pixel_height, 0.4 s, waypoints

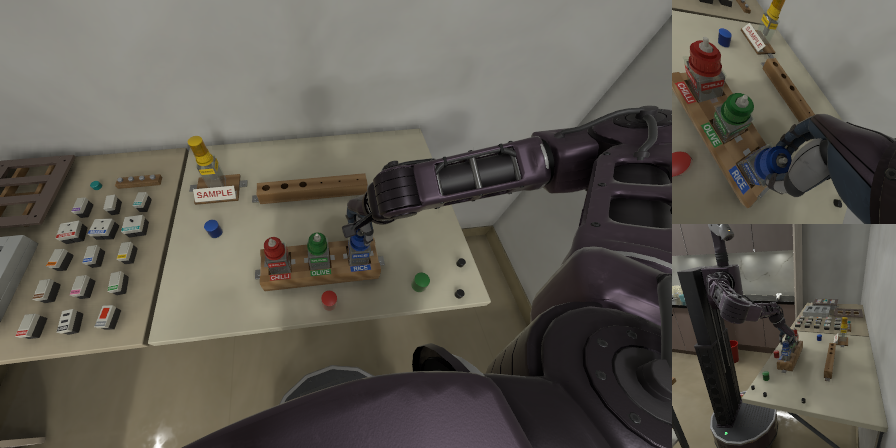R 51 511 301, 8 98 -20, -40 21 89, 30, tips 12 17 104, 20 60 106, 5 59 105, -8 35 47, -18 35 43. Base. Head -19 58. Camera 655, 0 84 54, 100 0 0

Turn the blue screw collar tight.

R360233144500612499485t503514497i499491498m501495498r500500500l500500500 E501500
